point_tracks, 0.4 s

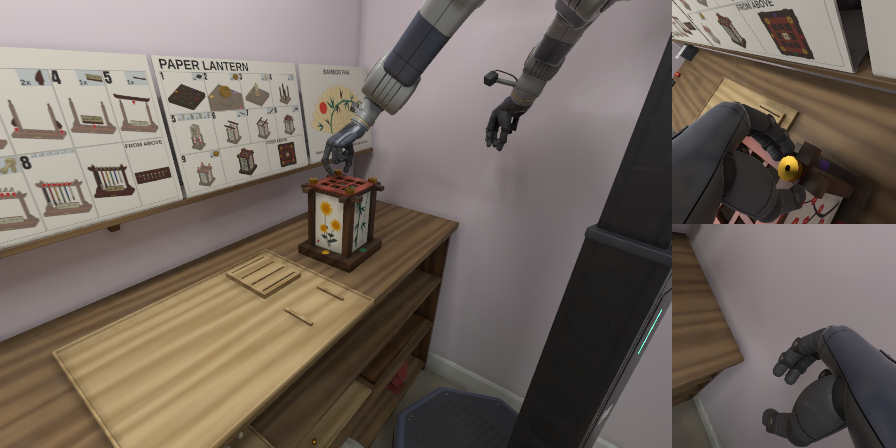R 453 -226 939, -3 91 42, 3 -42 91, 34, tips 15 23 125, 24 71 126, 6 71 125, -10 40 67, -21 39 60. L 8 -166 1004, -3 91 41, 92 -14 36, 34, tips 15 -22 125, 23 -71 126, 6 -71 125, -10 -40 66, -21 -39 59. Base. Camera 498, 3 -91 -41
0: (505.4, 97.7, 0.889)
1: (499.1, 144.8, 0.914)
2: (491.4, 141.1, 0.963)
3: (0.015, 0.023, 0.125)
4: (0.024, 0.071, 0.126)
5: (0.006, 0.071, 0.125)
6: (-0.010, 0.040, 0.067)
7: (-0.021, 0.039, 0.060)
10: (338.8, 127.2, 0.954)
11: (345.6, 167.4, 1.014)
12: (329.3, 168.7, 0.994)
13: (0.015, -0.022, 0.125)
14: (0.023, -0.071, 0.126)
15: (0.006, -0.071, 0.125)
16: (-0.010, -0.040, 0.066)
17: (-0.021, -0.039, 0.059)
base: (0.000, 0.000, 0.000)

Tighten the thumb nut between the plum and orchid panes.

0: (505.3, 97.6, 0.888)
1: (499.1, 144.8, 0.913)
2: (491.3, 141.0, 0.962)
6: (-0.010, 0.041, 0.066)
10: (338.7, 127.2, 0.953)
11: (345.1, 167.5, 1.012)
12: (329.6, 168.8, 0.993)
13: (0.015, -0.026, 0.125)
14: (0.023, -0.068, 0.126)
15: (0.006, -0.068, 0.125)
17: (-0.021, -0.040, 0.059)
